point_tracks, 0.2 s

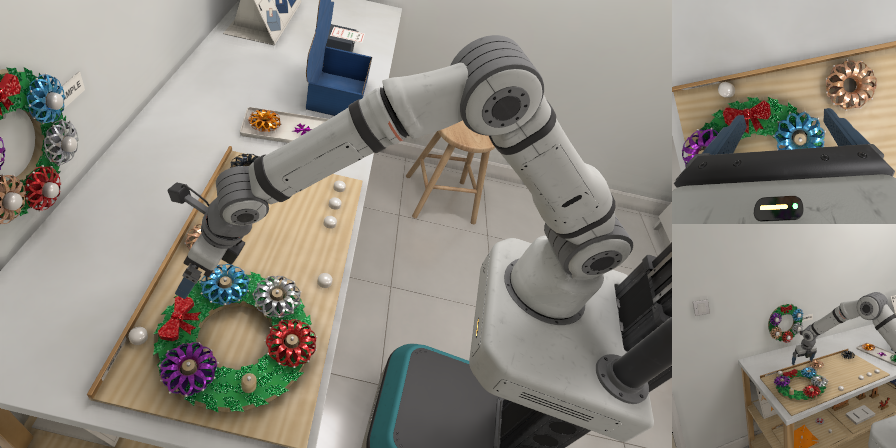R -246 77 832, -49 53 69, 27 -66 70, 106. Camera 1591, 14 -68 -72
0: (219.1, 231.4, 0.748)
1: (180.4, 292.8, 0.788)
2: (213.9, 241.5, 0.876)

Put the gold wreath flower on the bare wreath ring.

0: (220.6, 209.7, 0.782)
1: (181.4, 266.1, 0.826)
2: (219.4, 221.4, 0.912)
